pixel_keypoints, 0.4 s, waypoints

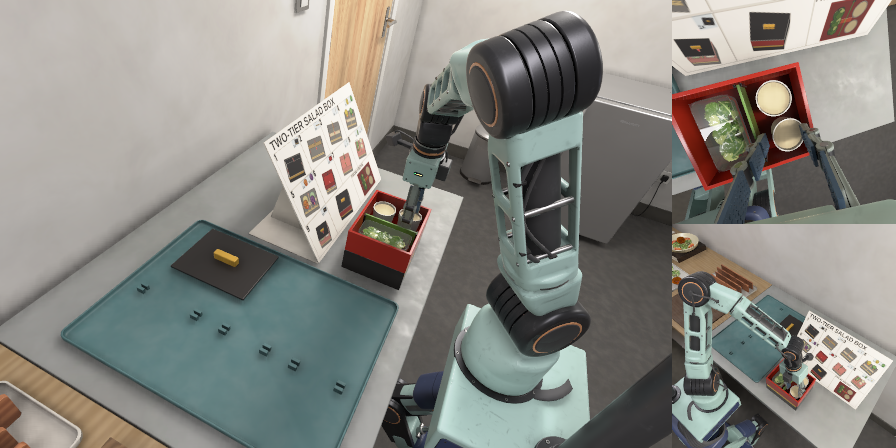R 174 -25 918, -5 68 74, 42 -65 63, 55. Base. Camera 663, 12 -76 -64

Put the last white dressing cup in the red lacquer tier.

R586415492570490493579463490 B500500500
